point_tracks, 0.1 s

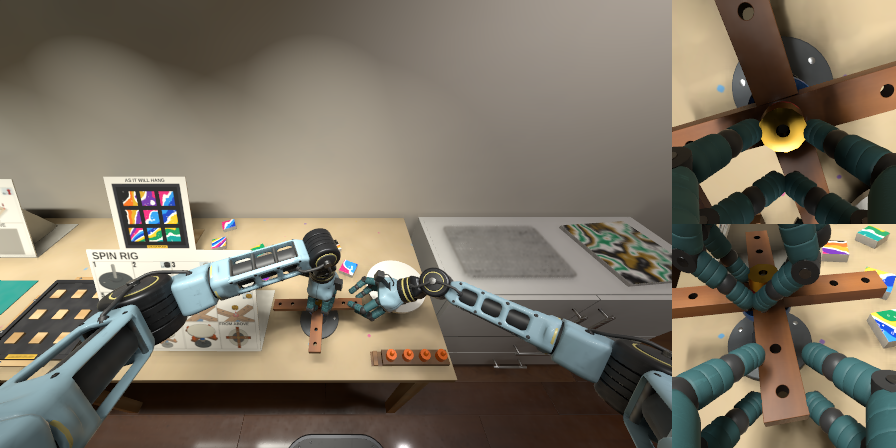R 57 214 629, -81 34 48, 14 -68 72, 22, tips 19 -19 131, 19 19 131, -19 20 131, -19 -20 131. L -32 214 616, -1 73 68, 31 -65 69, 24, tips 19 19 130, 19 -21 130, -19 -6 127, -19 7 126. Base. Head 0 43. Camera 698, 0 -73 -68
0: (395.5, 291.1, 0.571)
1: (354.7, 306.3, 0.613)
2: (355.9, 292.4, 0.644)
3: (0.019, -0.019, 0.131)
4: (0.019, 0.019, 0.131)
5: (-0.019, 0.020, 0.131)
6: (-0.019, -0.020, 0.131)
10: (321.7, 275.9, 0.534)
11: (325.9, 293.8, 0.631)
12: (320.4, 307.9, 0.601)
13: (0.019, 0.019, 0.130)
14: (0.019, -0.021, 0.130)
15: (-0.019, -0.006, 0.127)
16: (-0.019, 0.007, 0.126)
base: (0.000, 0.000, 0.000)
head: (0.001, 0.750)

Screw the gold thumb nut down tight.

0: (395.4, 290.9, 0.572)
1: (354.6, 306.2, 0.614)
2: (355.8, 292.1, 0.645)
5: (-0.019, -0.017, 0.110)
6: (-0.019, 0.017, 0.111)
10: (318.2, 279.4, 0.529)
11: (324.7, 301.0, 0.617)
12: (315.8, 306.7, 0.605)
13: (0.019, 0.009, 0.127)
14: (0.019, -0.004, 0.124)
15: (-0.019, -0.003, 0.125)
16: (-0.019, 0.004, 0.126)
